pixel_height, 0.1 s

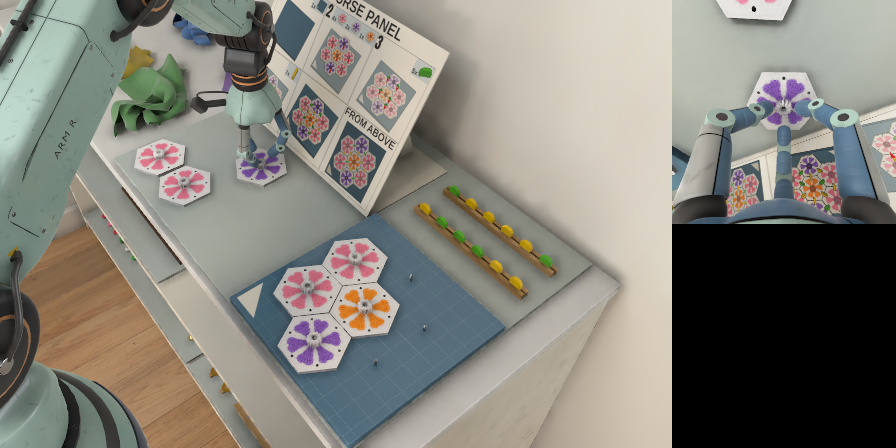R -143 727 858, 0 100 0, 34 0 94, 29, tips 0 -23 147, 20 12 147, -19 11 146. Base. Camera 776, 0 73 68, 100 1 0

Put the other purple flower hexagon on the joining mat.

R259156037501500500499t500500499i500500499m500500500 B500500500
